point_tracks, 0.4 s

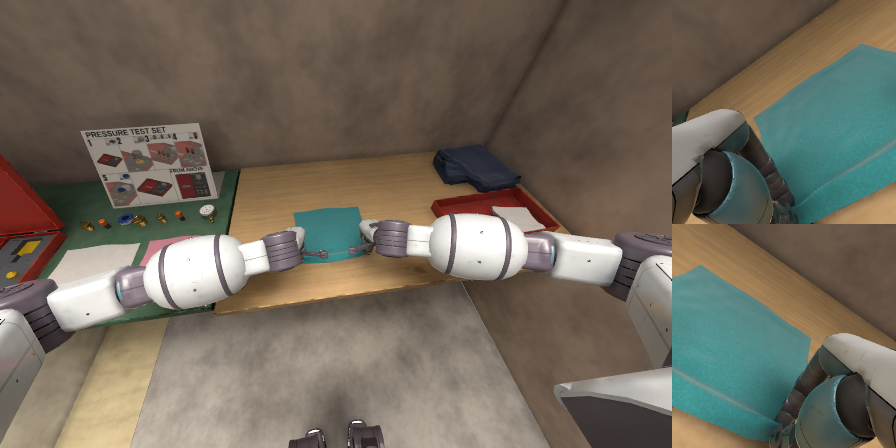R 105 86 799, 0 62 78, -11 -78 62, 0, tips 22 50 154, 24 72 155, 9 56 78. L -123 108 780, -1 62 78, 13 78 -61, 0, tips 21 -47 154, 24 -68 156, 9 -56 79. Base. Camera 699, 0 -64 -77
0: (369.1, 226.5, 0.705)
1: (365.8, 250.1, 0.793)
2: (364.7, 245.2, 0.805)
3: (0.022, 0.050, 0.154)
4: (0.024, 0.072, 0.155)
5: (0.009, 0.056, 0.078)
10: (294.3, 234.2, 0.686)
11: (298.9, 257.4, 0.774)
12: (298.8, 252.3, 0.787)
13: (0.021, -0.047, 0.154)
14: (0.024, -0.068, 0.156)
15: (0.009, -0.056, 0.079)
base: (0.000, 0.000, 0.000)

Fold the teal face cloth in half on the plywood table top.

0: (369.6, 222.4, 0.697)
1: (366.1, 246.7, 0.784)
2: (364.9, 241.8, 0.797)
3: (0.023, 0.066, 0.148)
4: (0.026, 0.058, 0.150)
5: (0.009, 0.055, 0.078)
10: (293.6, 230.0, 0.677)
11: (298.3, 253.9, 0.765)
12: (298.2, 248.8, 0.777)
13: (0.023, -0.065, 0.148)
14: (0.028, -0.049, 0.149)
